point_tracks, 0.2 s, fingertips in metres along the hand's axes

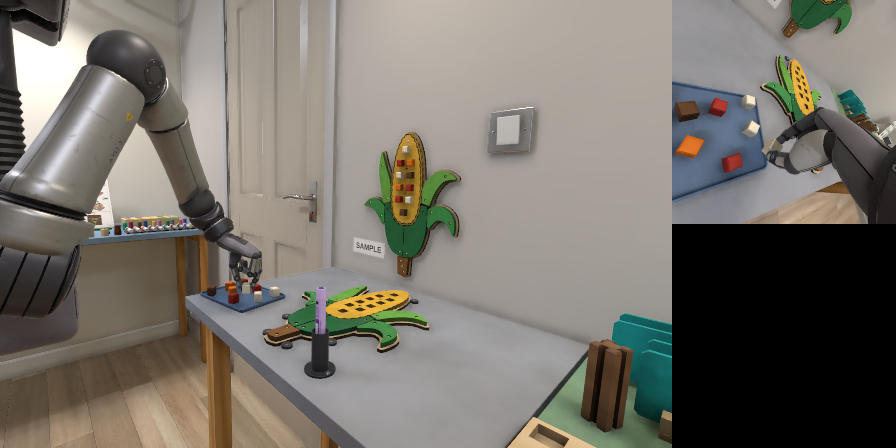R -194 129 738, -2 99 13, 100 2 4, 5, tips 13 27 104, 13 51 105, 6 38 53, -8 35 47. Base. Camera 286, 2 -99 -13
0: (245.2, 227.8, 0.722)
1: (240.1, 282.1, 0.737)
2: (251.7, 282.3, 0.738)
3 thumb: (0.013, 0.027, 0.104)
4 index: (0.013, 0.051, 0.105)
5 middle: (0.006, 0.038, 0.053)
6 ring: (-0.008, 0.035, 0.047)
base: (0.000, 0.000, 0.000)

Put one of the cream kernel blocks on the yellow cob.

0: (268.8, 217.6, 0.729)
1: (264.4, 271.8, 0.743)
2: (273.6, 271.7, 0.746)
3 thumb: (0.014, 0.040, 0.100)
4 index: (0.015, 0.037, 0.100)
